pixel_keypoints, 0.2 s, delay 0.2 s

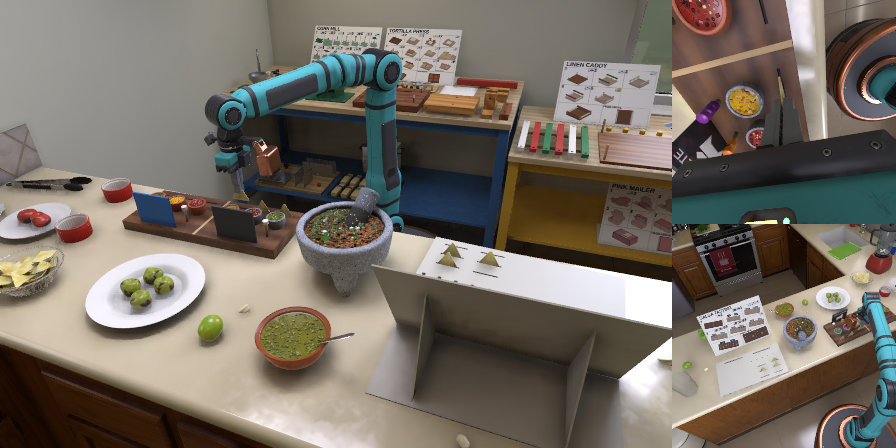R -277 -103 1386, 6 85 53, 36 -51 78, 1. Base. Camera 738, -5 -84 -54

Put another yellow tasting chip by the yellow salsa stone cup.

R396397507402455510404452505 B500500500
